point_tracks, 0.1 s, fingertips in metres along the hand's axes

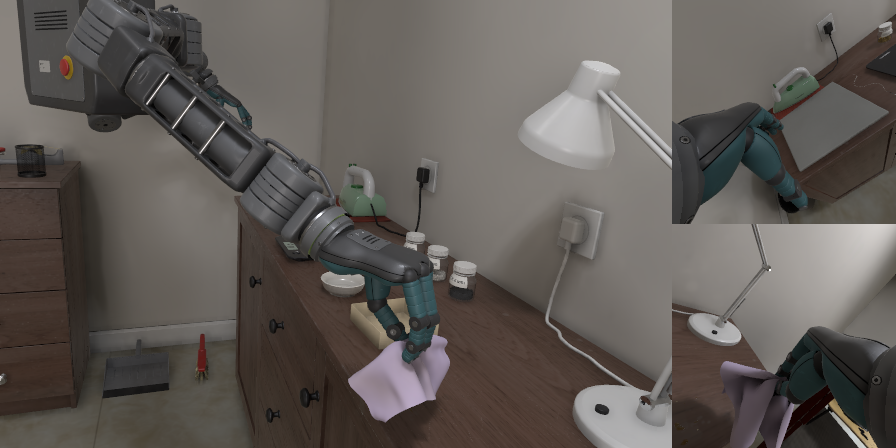R 87 126 528, 30 95 4, 80 -22 -56, 0, tips 14 34 123, 21 46 124, 3 44 124, -12 47 122. L -335 -296 1556, -5 97 25, -96 2 -27, 96, tips 15 12 123, 21 -106 124, 4 -106 125, -13 -107 122. Base. Camera 1189, 7 -96 -26
0: (384.3, 233.9, 0.523)
1: (408.9, 342.2, 0.533)
2: (425.6, 340.5, 0.522)
3 thumb: (0.014, 0.034, 0.123)
4 index: (0.021, 0.046, 0.124)
5 middle: (0.003, 0.044, 0.124)
6 ring: (-0.012, 0.047, 0.122)
10: (228.1, 89.2, 1.525)
11: (209.1, 128.1, 1.540)
12: (246.8, 129.3, 1.572)
13 thumb: (0.015, 0.012, 0.123)
14 index: (0.021, -0.106, 0.124)
15 middle: (0.004, -0.106, 0.125)
16 ring: (-0.013, -0.107, 0.122)
base: (0.000, 0.000, 0.000)

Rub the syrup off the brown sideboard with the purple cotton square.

0: (384.4, 234.1, 0.523)
1: (408.9, 342.3, 0.534)
2: (425.7, 340.6, 0.523)
3 thumb: (0.018, 0.058, 0.113)
4 index: (0.019, 0.031, 0.117)
5 middle: (0.005, 0.039, 0.121)
